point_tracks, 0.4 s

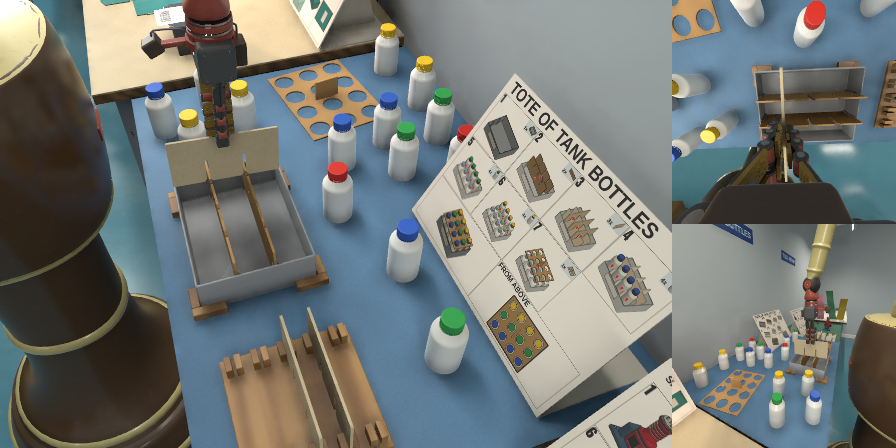R -184 -144 914, -6 68 73, 32 71 -63, 3. Base. Camera 777, 0 -66 -75
0: (213.3, 67.6, 0.827)
1: (219.0, 129.0, 0.922)
2: (221.8, 137.7, 0.907)
base: (0.000, 0.000, 0.000)

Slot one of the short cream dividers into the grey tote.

0: (214.3, 73.7, 0.835)
1: (220.2, 134.6, 0.928)
2: (222.6, 142.1, 0.916)
